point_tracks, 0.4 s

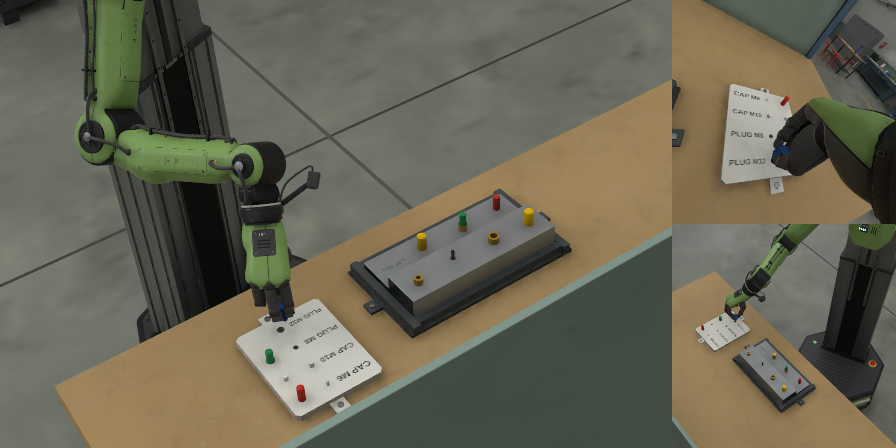R -81 125 1707, 9 75 66, 3 66 -75, 6, tips 15 36 123, 24 56 125, 6 58 125, -10 40 60. Base. Camera 1271, -8 -75 -66
0: (271.9, 247.2, 1.628)
1: (281.7, 299.0, 1.717)
2: (281.7, 311.2, 1.697)
3: (0.015, 0.036, 0.123)
4: (0.024, 0.056, 0.125)
5: (0.006, 0.058, 0.125)
6: (-0.010, 0.040, 0.060)
base: (0.000, 0.000, 0.000)

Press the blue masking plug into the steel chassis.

0: (314.2, 219.3, 1.624)
1: (320.3, 273.9, 1.710)
2: (323.6, 282.6, 1.696)
3: (0.017, 0.050, 0.118)
4: (0.022, 0.048, 0.122)
5: (0.006, 0.050, 0.122)
6: (-0.010, 0.041, 0.057)
